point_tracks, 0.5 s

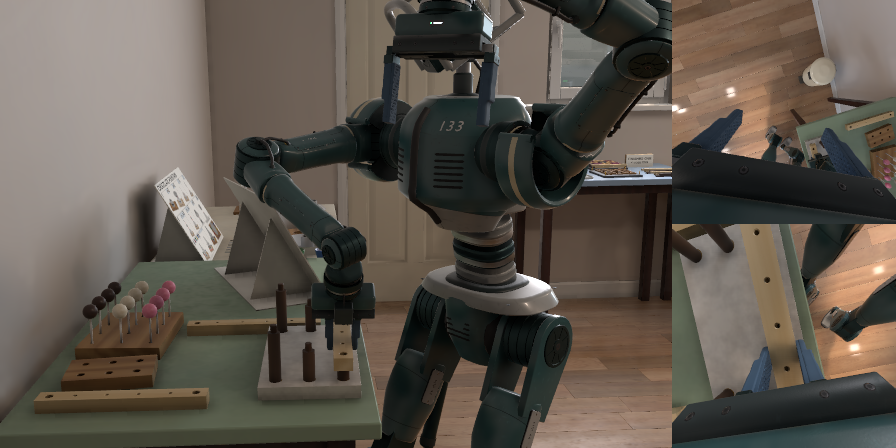R 12 217 1363, -1 84 54, 100 0 2, 33. L 122 -134 909, -9 100 2, -88 -9 46, 110. Base. Camera 567, -2 -98 -21
0: (342.3, 288.9, 1.298)
1: (326.8, 340.8, 1.362)
2: (355.8, 340.7, 1.363)
10: (443.3, 16.2, 0.907)
11: (385.5, 112.8, 0.939)
12: (485.8, 115.4, 0.880)
base: (0.000, 0.000, 0.000)

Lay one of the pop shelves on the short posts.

0: (342.3, 274.3, 1.294)
1: (328.9, 327.2, 1.358)
2: (353.7, 327.1, 1.359)
10: (443.3, 15.5, 0.907)
11: (385.5, 112.2, 0.939)
12: (485.8, 114.8, 0.880)
